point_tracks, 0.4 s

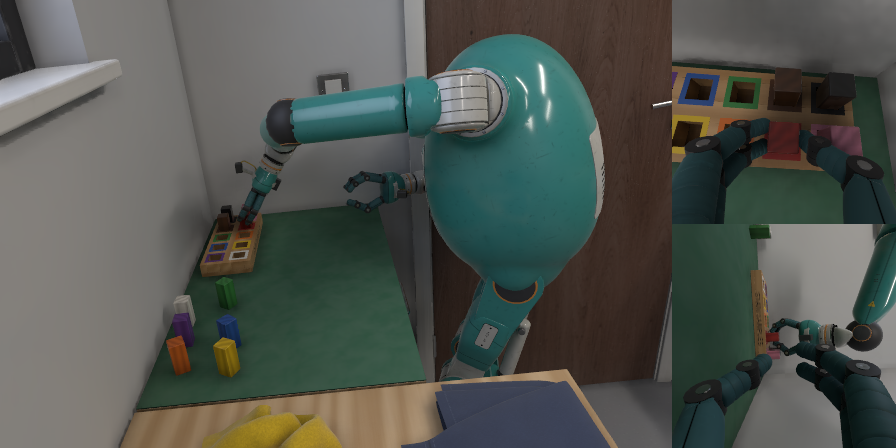R 42 -78 1450, -95 19 -25, -8 -91 -41, 23, tips 0 -20 146, 12 19 147, -12 20 147. L -241 -23 1448, -47 81 34, -6 -42 91, 23, tips 0 20 145, 12 -20 146, -12 -21 146. Base. Camera 1415, -10 -91 -41
0: (392.0, 186.0, 1.480)
1: (351.1, 201.3, 1.459)
2: (350.1, 186.4, 1.442)
3: (0.000, -0.020, 0.146)
4: (0.012, 0.019, 0.147)
5: (-0.012, 0.020, 0.147)
10: (263.9, 176.5, 1.407)
11: (245.5, 211.1, 1.468)
12: (243.9, 217.6, 1.429)
13: (0.000, 0.020, 0.145)
14: (0.012, -0.020, 0.146)
15: (-0.012, -0.021, 0.146)
base: (0.000, 0.000, 0.000)

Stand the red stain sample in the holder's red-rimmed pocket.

0: (391.8, 186.1, 1.481)
1: (351.0, 201.4, 1.460)
2: (349.9, 186.5, 1.442)
3: (0.000, -0.021, 0.146)
4: (0.012, 0.020, 0.147)
10: (263.6, 176.3, 1.407)
11: (245.4, 211.1, 1.467)
12: (243.9, 217.4, 1.429)
13: (0.000, 0.021, 0.145)
14: (0.012, -0.021, 0.146)
15: (-0.012, -0.022, 0.146)
